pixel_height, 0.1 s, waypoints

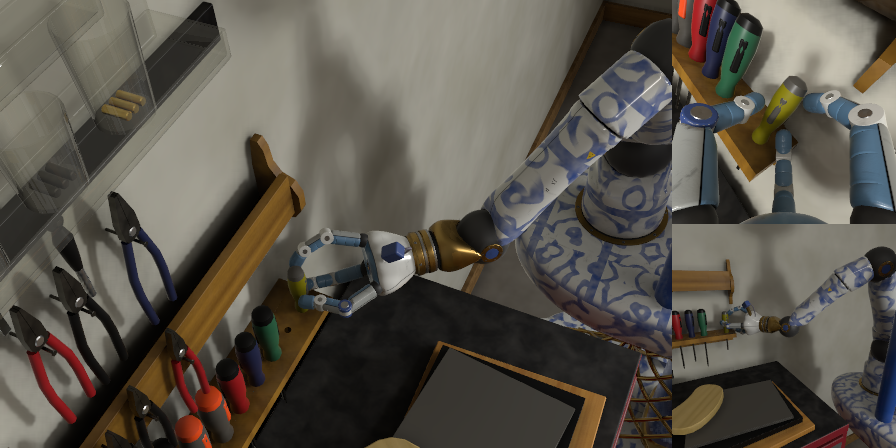R -120 879 650, -97 2 -23, -23 -2 97, 42, tips 0 -30 147, 25 15 145, -24 13 144. Camera 1118, -7 76 65, 100 9 0

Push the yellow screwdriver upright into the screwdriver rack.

R329272245500500500533t500485500i514508501m485509502
